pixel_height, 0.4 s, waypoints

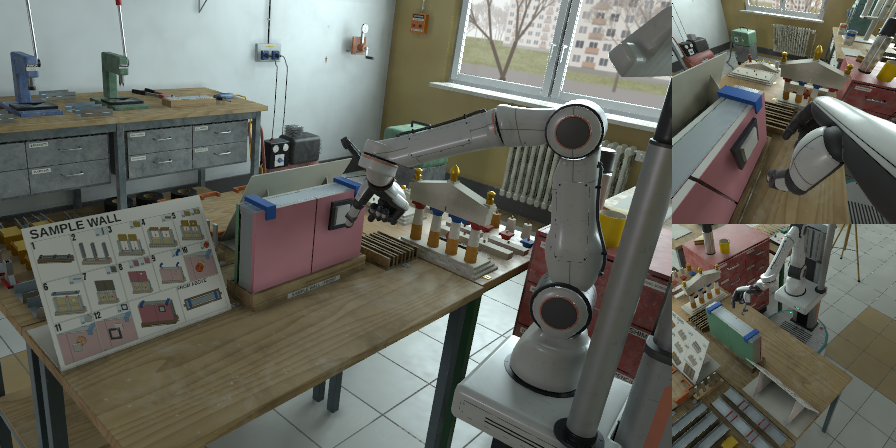R 119 546 1445, -36 88 32, 71 4 71, 43, tips 21 22 177, 21 111 178, 9 62 106, -14 57 94, -30 56 85. Base. Camera 759, 3 36 93, 100 -9 0

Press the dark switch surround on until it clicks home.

R367223206500500500499t500500500i499500500m500500500l500500500 B500500500
